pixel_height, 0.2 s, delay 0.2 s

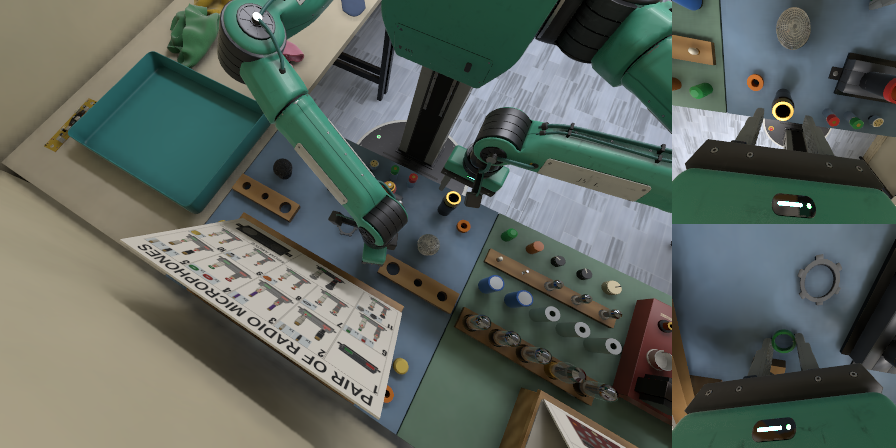R 61 727 187, -2 100 -1, 16 1 99, 34. L 255 638 299, 0 100 0, -85 0 53, 58. Base. Camera 745, -4 94 33, 100 4 0

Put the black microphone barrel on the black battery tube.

R369235072500478500466 L457191107 B500500500
